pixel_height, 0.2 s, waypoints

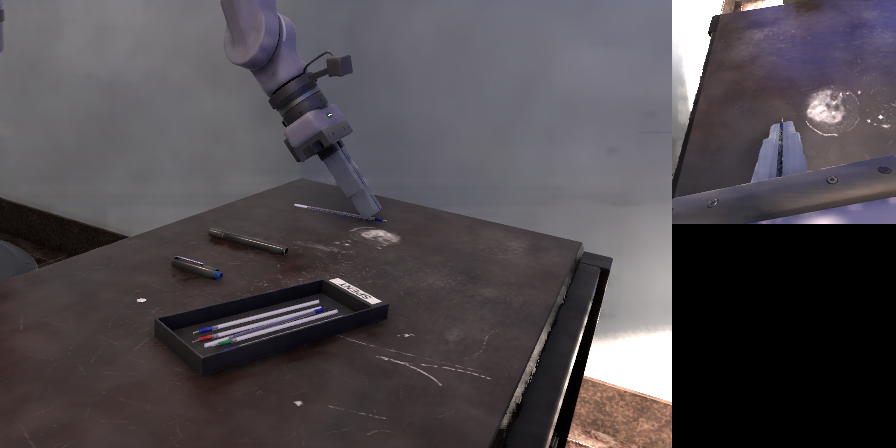R 70 241 848, 63 75 -18, -28 0 -96, 2. Camera 259, 3 30 95, 99 -11 0

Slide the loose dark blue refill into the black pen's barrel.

R366193039500500500502
